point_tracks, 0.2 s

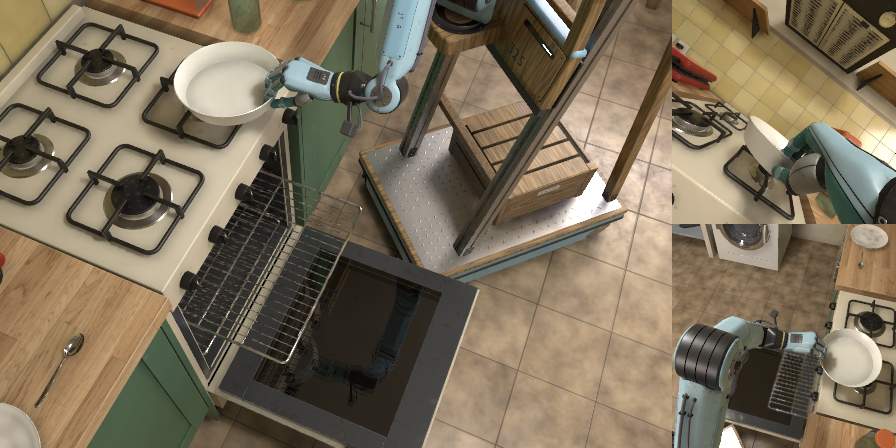R -126 -250 1306, -67 22 71, -70 -52 -49, 0, tips 18 41 124, 20 54 125, 4 53 125, -13 55 121, -27 62 108. Camera 2012, 1 -51 -86
0: (310.4, 75.7, 1.221)
1: (276.0, 101.6, 1.311)
2: (268.6, 95.6, 1.302)
3: (0.018, 0.041, 0.124)
4: (0.020, 0.054, 0.125)
5: (0.004, 0.053, 0.125)
6: (-0.013, 0.055, 0.121)
7: (-0.027, 0.062, 0.108)

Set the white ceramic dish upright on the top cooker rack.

0: (341.0, 95.1, 1.197)
1: (303.4, 119.7, 1.287)
2: (296.1, 113.6, 1.277)
3: (0.017, 0.069, 0.110)
4: (0.020, 0.036, 0.118)
5: (0.005, 0.045, 0.121)
6: (-0.012, 0.051, 0.119)
